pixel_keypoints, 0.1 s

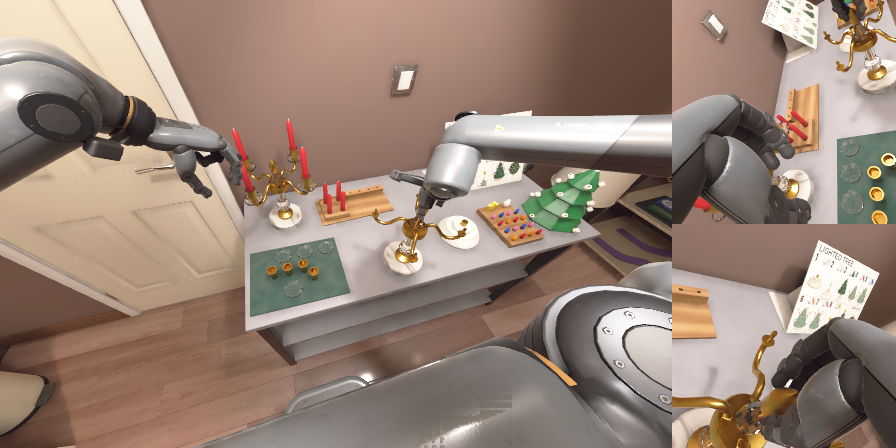R 230 -41 588, 1 62 78, 50 -68 54, 26, tips 17 26 124, 25 68 125, 6 68 125, -13 40 66. L -223 -78 431, 0 63 78, -71 55 -44, 39, tips 17 -19 124, 26 -75 125, 6 -75 125, -13 -40 67. Base. Head -16 50. Camera 690, 0 -64 -77

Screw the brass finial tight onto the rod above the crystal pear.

R602420502583485498588465505t500500500i500499500m500501500r500500500 L352347503367450500399427505t500500500i500500500m500500500r500500500 B500500500 E500500
